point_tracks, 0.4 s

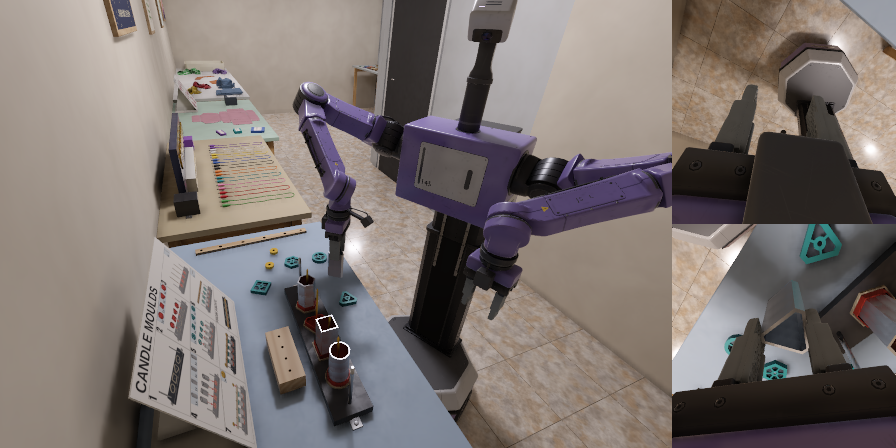R 4 82 990, -3 85 52, -30 49 -82, 41. L 321 180 739, -3 85 52, -68 -40 61, 51. Base. Camera 718, 3 -85 -52
0: (337.6, 215.8, 0.927)
1: (339.3, 244.9, 1.015)
2: (333.2, 256.4, 0.964)
10: (494.2, 261.3, 0.677)
11: (464.4, 295.2, 0.761)
12: (494.7, 312.9, 0.717)
base: (0.000, 0.000, 0.000)

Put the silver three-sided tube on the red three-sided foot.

0: (330.1, 203.1, 0.814)
1: (333.9, 238.2, 0.897)
2: (324.1, 248.7, 0.854)
10: (494.3, 261.5, 0.676)
11: (464.5, 295.4, 0.761)
12: (494.8, 313.1, 0.717)
base: (0.000, 0.000, 0.001)
